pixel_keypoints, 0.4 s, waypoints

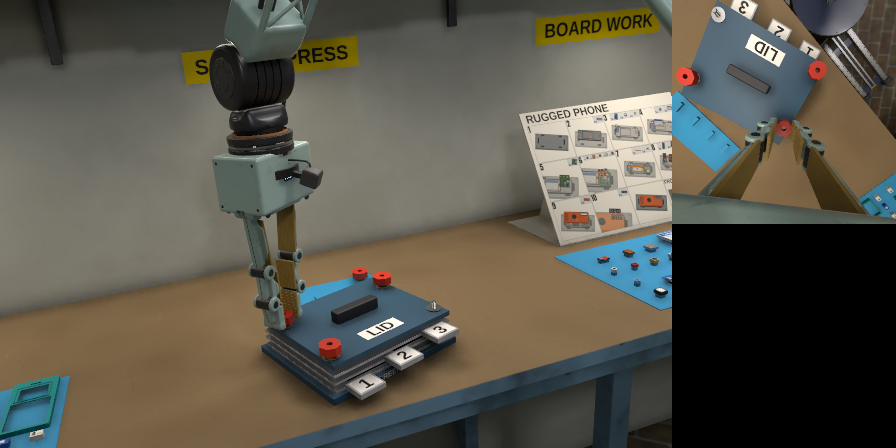R -80 124 878, 9 95 31, -54 31 -78, 29. Base. Camera 1277, -9 -95 -31

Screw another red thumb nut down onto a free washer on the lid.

R436509500459609505431634495 B500500500
